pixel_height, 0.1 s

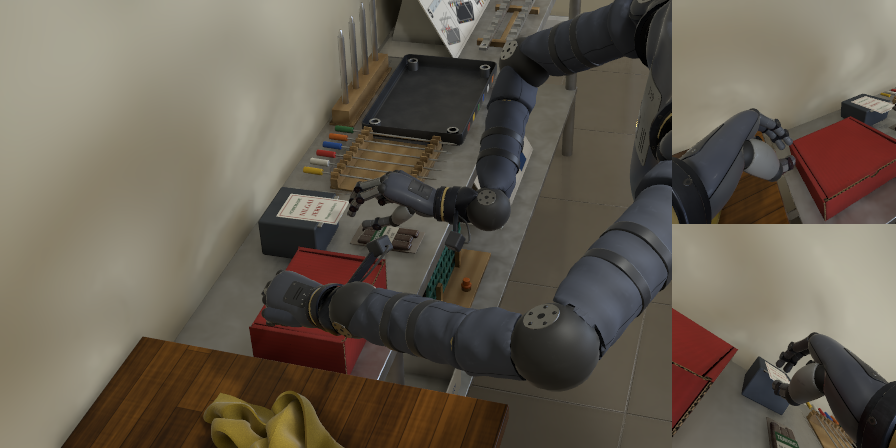R -31 1078 1586, -74 62 26, -58 -79 20, 19, tips 15 31 124, 24 65 125, 6 65 125, -10 40 66, -21 39 59. L -129 1018 1272, -5 82 57, 86 33 -40, 15, tips 15 -32 124, 24 -62 125, 6 -62 126, -10 -40 66, -21 -39 60. Camera 1182, -4 57 82, 100 7 0

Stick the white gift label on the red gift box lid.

R361213100502500506504t500497500i500501501m500501500r500500500l500500500 L295304163495508502501t500501500i500499500m500500500r500499500l500500500
